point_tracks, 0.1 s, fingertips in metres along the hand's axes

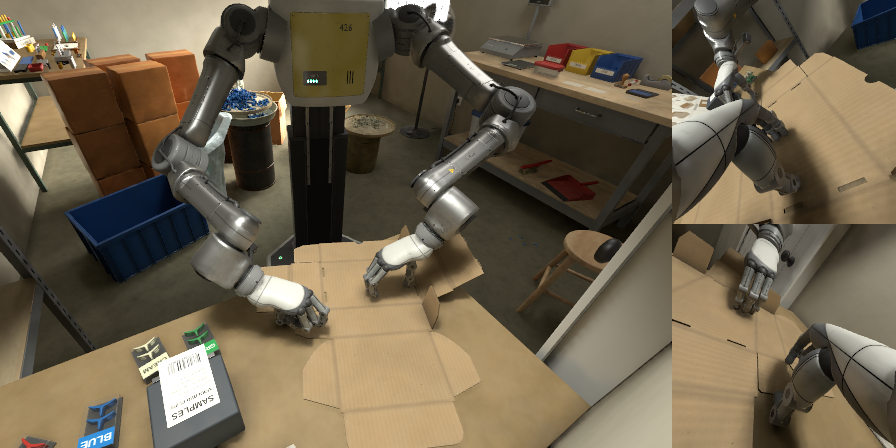R -63 213 697, 27 80 54, 93 -6 -37, 30, tips 14 18 122, 17 81 123, 7 47 80, -11 44 72. L 128 142 785, -3 82 57, 98 -9 19, 66, tips 12 -10 134, 25 -91 136, 6 -92 135, -11 -93 131. Base. Camera 618, 3 -78 -63
0: (285.7, 283.8, 0.632)
1: (295.1, 322.4, 0.706)
2: (315.8, 323.8, 0.688)
3 thumb: (0.014, 0.018, 0.122)
4 index: (0.017, 0.081, 0.123)
5 middle: (0.007, 0.047, 0.080)
6 ring: (-0.011, 0.044, 0.072)
10: (395.5, 243.1, 0.716)
11: (405.3, 280.1, 0.793)
12: (371.5, 284.7, 0.777)
13 thumb: (0.012, -0.010, 0.134)
14 index: (0.025, -0.091, 0.136)
15 middle: (0.006, -0.092, 0.135)
16 ring: (-0.011, -0.093, 0.131)
base: (0.000, 0.000, 0.000)

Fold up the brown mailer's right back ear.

0: (286.7, 282.8, 0.630)
1: (296.9, 321.6, 0.703)
2: (316.7, 322.8, 0.686)
3 thumb: (0.014, 0.021, 0.122)
4 index: (0.016, 0.081, 0.123)
5 middle: (0.006, 0.048, 0.080)
10: (395.1, 246.1, 0.721)
11: (405.7, 282.2, 0.799)
12: (371.3, 287.2, 0.782)
13 thumb: (0.012, -0.010, 0.133)
14 index: (0.025, -0.095, 0.136)
